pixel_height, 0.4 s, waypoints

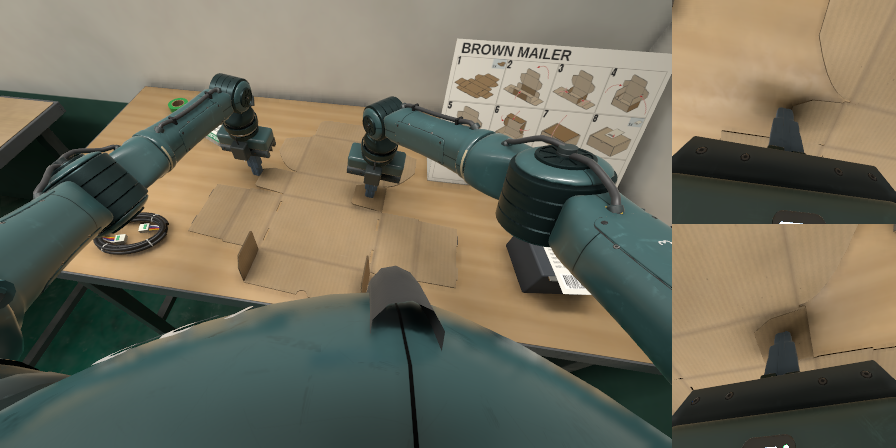R 80 533 480, -2 100 9, 97 4 -24, 0. L -192 530 549, 2 100 7, 97 0 -24, 0. Base. Head 9 54. Camera 553, 0 81 59, 100 0 0

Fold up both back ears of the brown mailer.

R368192015500500501500 L262161049496500484500
